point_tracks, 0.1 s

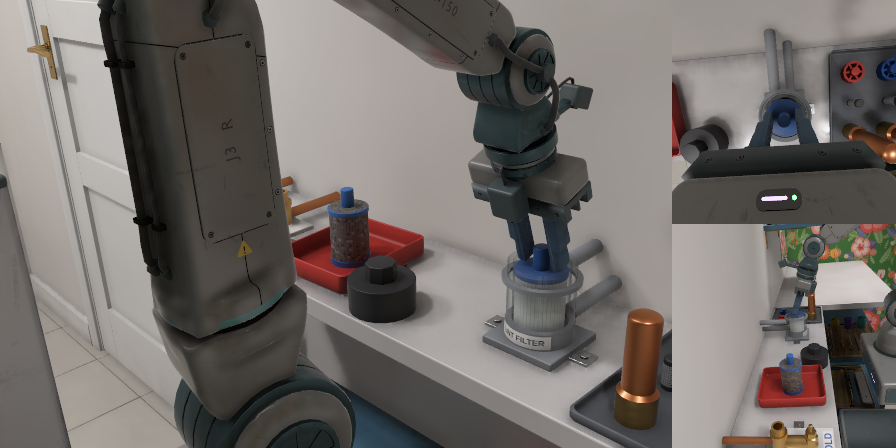R 221 30 786, 30 77 56, 66 25 -71, 32. Camera 449, -6 -92 -38
0: (523.1, 159.1, 0.720)
1: (521.0, 244.7, 0.805)
2: (562.4, 258.0, 0.768)

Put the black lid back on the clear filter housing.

0: (523.2, 156.7, 0.719)
1: (521.1, 242.6, 0.804)
2: (562.6, 255.8, 0.767)
